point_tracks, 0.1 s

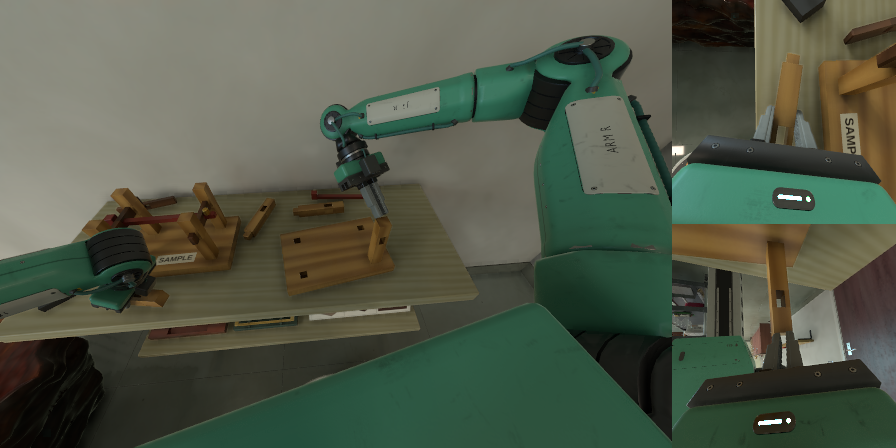R 97 -29 497, 42 91 2, 82 -39 42, 7. L -473 165 515, -53 54 65, 9 -73 68, 28. Base. Camera 545, 0 -67 -74
0: (356.1, 160.7, 0.495)
1: (374.3, 212.2, 0.492)
2: (383.4, 207.7, 0.503)
10: (124.7, 274.3, 0.436)
11: (136.3, 285.2, 0.531)
12: (121.4, 305.1, 0.498)
base: (0.000, 0.000, 0.000)

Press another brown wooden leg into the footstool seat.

0: (355.0, 162.2, 0.497)
1: (373.4, 213.4, 0.498)
2: (382.2, 208.7, 0.510)
10: (125.0, 273.0, 0.439)
11: (131.9, 289.6, 0.523)
12: (125.8, 297.8, 0.510)
base: (0.002, 0.000, 0.001)
